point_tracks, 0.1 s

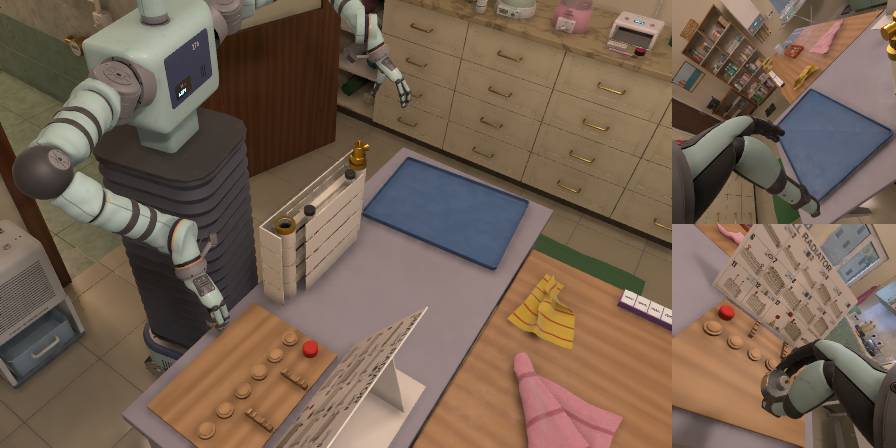R -263 202 1205, -4 73 69, 62 56 -55, 33, tips 13 15 104, 20 61 105, 5 62 105. L 151 -359 1578, -4 72 69, -86 -38 35, 81, tips 13 11 103, 20 -89 104, 6 -89 105. Base. Camera 1968, 4 -72 -69
0: (208.4, 279.6, 1.122)
1: (208.5, 307.8, 1.219)
2: (220.7, 323.7, 1.190)
3: (0.013, 0.015, 0.104)
4: (0.020, 0.061, 0.105)
5: (0.005, 0.062, 0.105)
10: (392.7, 58.4, 1.495)
11: (372.5, 92.1, 1.595)
12: (403.8, 102.7, 1.560)
13: (0.013, 0.011, 0.103)
14: (0.020, -0.089, 0.104)
15: (0.006, -0.089, 0.105)
base: (0.000, 0.000, 0.000)

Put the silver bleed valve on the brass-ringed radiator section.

0: (219.8, 258.1, 1.121)
1: (220.3, 290.1, 1.213)
2: (231.0, 300.3, 1.194)
3: (0.014, 0.030, 0.101)
4: (0.019, 0.054, 0.104)
5: (0.005, 0.054, 0.103)
10: (392.5, 58.4, 1.494)
11: (372.4, 92.1, 1.595)
12: (403.7, 102.7, 1.560)
13: (0.013, 0.010, 0.104)
